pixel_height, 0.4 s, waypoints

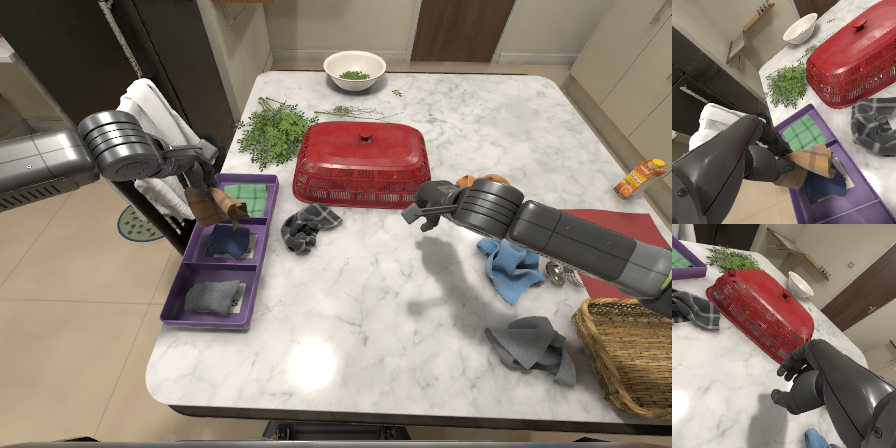R 187 507 386, -1 99 10, -10 -10 99, 20, tips 15 29 125, 21 64 126, 4 65 126, -13 65 122, -28 67 110. L -263 449 417, 3 100 -1, 0 -1 -100, 0, tips 16 -38 126, 22 -53 126, 8 -52 127, -13 -48 122, -28 -49 109. Base. Head 0 52. Camera 640, 0 80 59, 100 0 0

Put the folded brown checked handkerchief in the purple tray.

R422219135501500502501t500500500i500500500m500500500r500500500l500500500 L206190194501500500501t503462481i497519491m497514492r500501500l500500500 B525500500 E499499
